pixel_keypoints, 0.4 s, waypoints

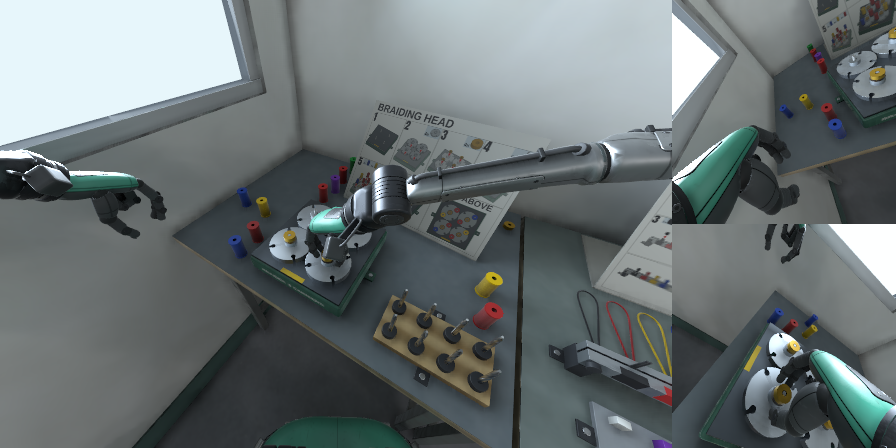R -17 67 473, 2 71 70, -80 -41 44, 35, tips 15 22 125, 24 71 126, 6 72 126, -10 41 65, -21 39 58. L -380 -3 447, 1 71 70, -28 68 -68, 38, tips 15 -20 124, 24 -73 125, 6 -73 126, -10 -40 66, -21 -39 60. Base. Head 1 36. Camera 470, 0 -71 -71

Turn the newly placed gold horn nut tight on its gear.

R488481502505545525476544479t500500500i500500500m500500500r500500500l500500500 L265417501296513496323481505t500500500m500500500r500500500l500500500 B500500500 E501500
